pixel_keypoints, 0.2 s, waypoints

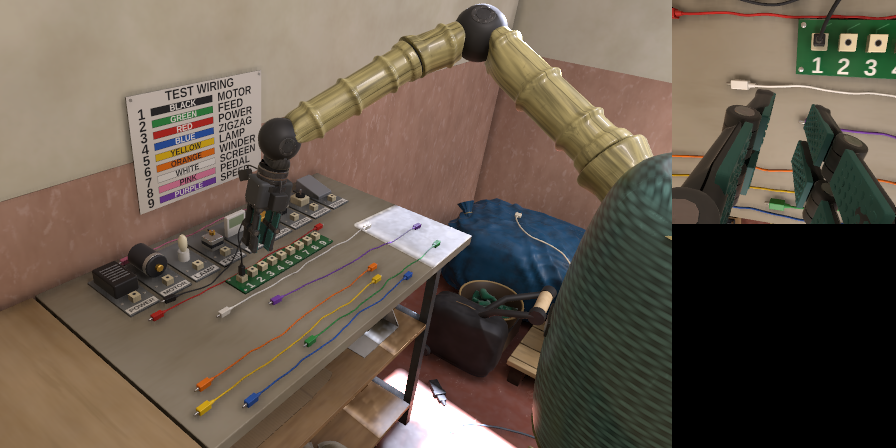R -169 34 1150, -25 88 41, 77 -8 63, 26. Base. Camera 773, 7 -87 -50

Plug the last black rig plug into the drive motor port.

R408435508389516485412517484 B500500500
